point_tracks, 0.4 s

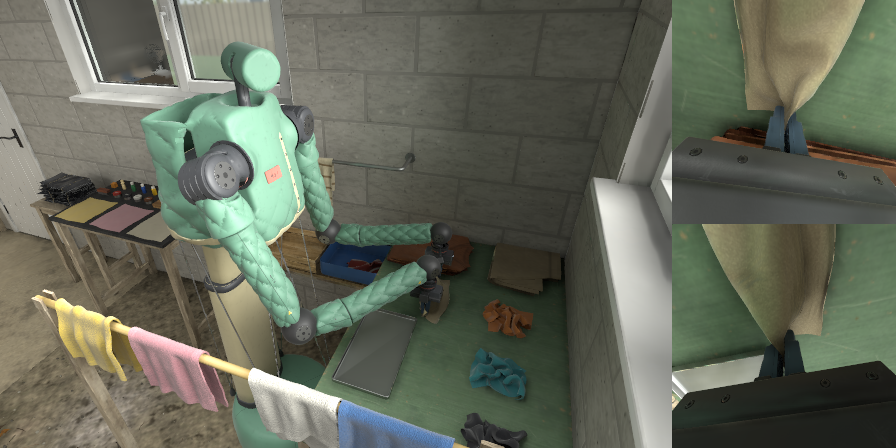R 341 331 1575, 6 85 52, 92 16 -37, 4. L 433 212 1754, 7 85 53, -92 -16 37, 3. Base. Camera 1974, -6 -85 -53
0: (425.8, 285.2, 1.512)
1: (420.9, 308.5, 1.579)
2: (427.3, 310.1, 1.570)
10: (438.4, 249.9, 1.691)
11: (433.8, 272.2, 1.758)
12: (439.2, 273.3, 1.750)
base: (0.000, 0.000, 0.000)

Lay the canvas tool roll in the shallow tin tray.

0: (424.2, 279.4, 1.500)
1: (420.7, 303.6, 1.566)
2: (427.1, 304.8, 1.556)
10: (437.2, 244.8, 1.678)
11: (433.6, 267.7, 1.744)
12: (439.2, 268.6, 1.735)
